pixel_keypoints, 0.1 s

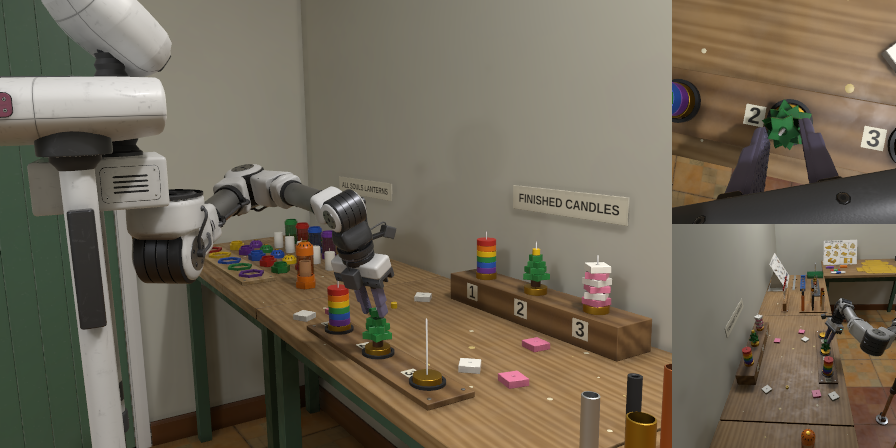R 76 167 1252, 27 85 44, 77 8 -64, 29. Base. Camera 483, -3 -99 -17

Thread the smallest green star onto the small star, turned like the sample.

R522551500524622503550630497 B500500500
